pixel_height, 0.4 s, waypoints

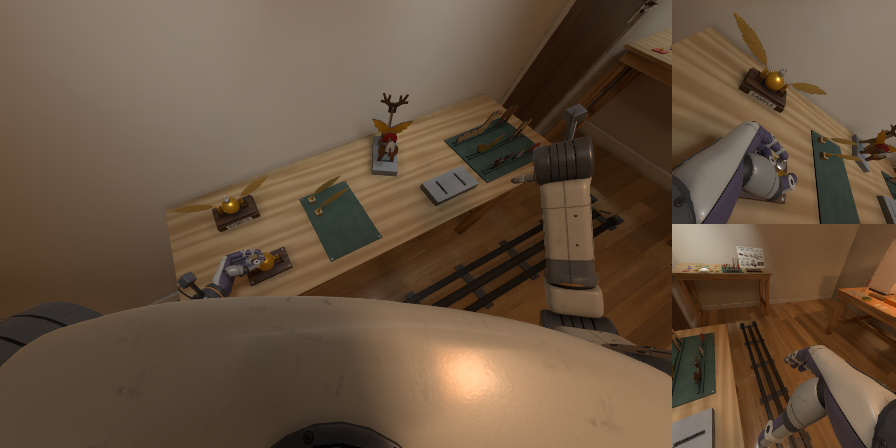R 523 460 356, 13 87 47, 96 0 -27, 96, tips 15 -12 123, 21 106 124, 4 106 125, -13 107 122, -28 104 102. L -227 626 227, 81 29 50, 58 -35 -74, 11, tips 15 -29 125, 15 -66 126, 6 -43 74, -10 -40 66, -22 -39 60. Base. Head 3 62. Camera 718, 0 88 47, 100 0 0

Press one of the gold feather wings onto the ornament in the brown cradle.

R541184258i500500500r500500500 L257255097500500500499t500500500i500501499m500500500r500500500l500500500 B500500500 E499499
